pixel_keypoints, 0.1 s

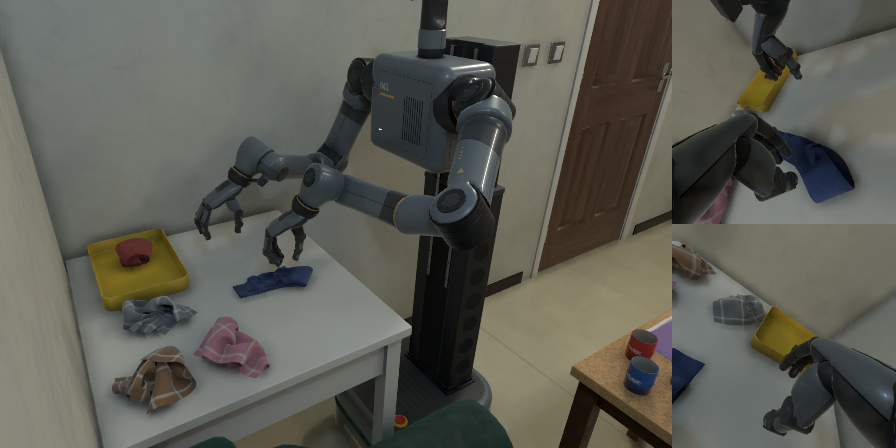R -299 17 1273, -1 89 45, -93 16 -34, 62, tips 17 7 124, 27 86 125, 6 86 124, -16 87 121. L -119 77 1182, 8 90 44, 99 -4 -10, 21, tips 17 -28 123, 25 -65 125, 6 -66 125, -14 -65 121. Base. Camera 1477, 0 -89 -46

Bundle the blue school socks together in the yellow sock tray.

R381445500403505501369512499t500499500i500500500m500500500r500499500 L446479502463545502442546503t500507501i501493500m500493500r499492500 B500500500
